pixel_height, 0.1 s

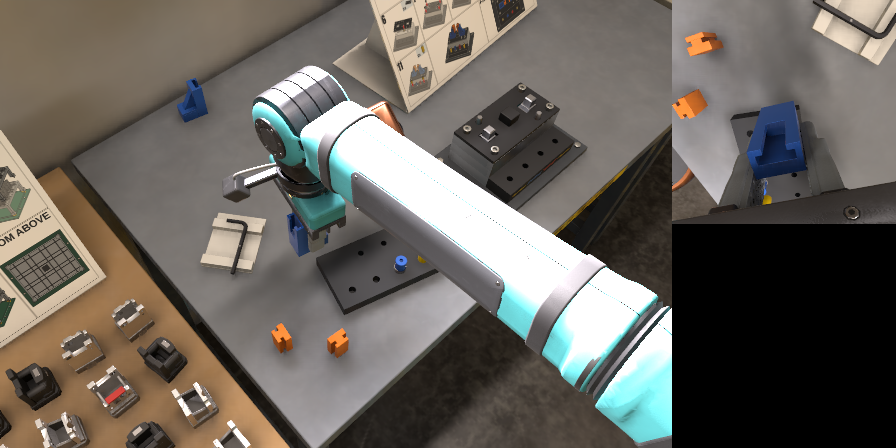R -34 693 433, 0 100 -1, -50 0 87, 28. Camera 823, 0 84 54, 100 0 0

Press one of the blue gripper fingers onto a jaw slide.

R350199143501496500473
